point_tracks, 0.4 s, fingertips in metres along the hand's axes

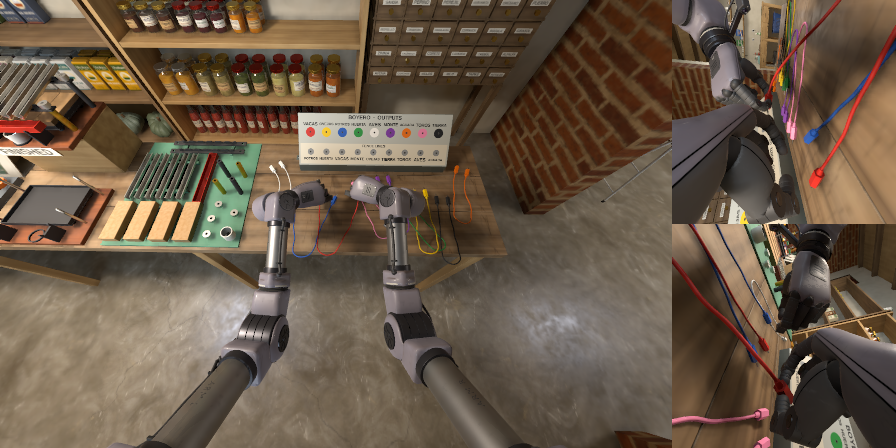R 76 -110 784, -6 -21 98, -96 -26 -12, 3, tips 16 32 109, 22 55 109, 5 45 63, -12 43 55, -28 40 51. L -65 -109 794, 8 -35 93, -99 8 12, 13, tips 15 -27 108, 23 -66 110, 5 -44 74, -11 -40 66, -27 -37 59. Base. Head 0 63. Camera 1538, 0 -45 -89
0: (363.1, 194.2, 0.667)
1: (359.9, 192.4, 0.786)
2: (353.6, 190.5, 0.783)
3 thumb: (0.016, 0.032, 0.109)
4 index: (0.022, 0.055, 0.109)
5 middle: (0.005, 0.045, 0.063)
6 ring: (-0.012, 0.043, 0.055)
7 little: (-0.028, 0.040, 0.051)
10: (310.6, 201.2, 0.683)
11: (312.3, 192.7, 0.796)
12: (321.3, 191.8, 0.792)
13 thumb: (0.015, -0.027, 0.108)
14 index: (0.023, -0.066, 0.110)
15 middle: (0.005, -0.044, 0.074)
16 ring: (-0.011, -0.040, 0.066)
17 little: (-0.027, -0.037, 0.059)
base: (0.000, 0.000, 0.000)
head: (-0.001, 1.099)

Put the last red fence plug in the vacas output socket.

0: (363.0, 194.2, 0.667)
1: (359.4, 192.2, 0.786)
2: (354.0, 190.6, 0.783)
3 thumb: (0.018, 0.043, 0.104)
4 index: (0.021, 0.046, 0.105)
5 middle: (0.005, 0.044, 0.063)
7 little: (-0.027, 0.039, 0.051)
10: (317.1, 199.4, 0.742)
11: (314.9, 191.9, 0.855)
12: (323.4, 190.2, 0.852)
13 thumb: (0.015, -0.026, 0.108)
15 middle: (0.005, -0.044, 0.075)
16 ring: (-0.011, -0.040, 0.067)
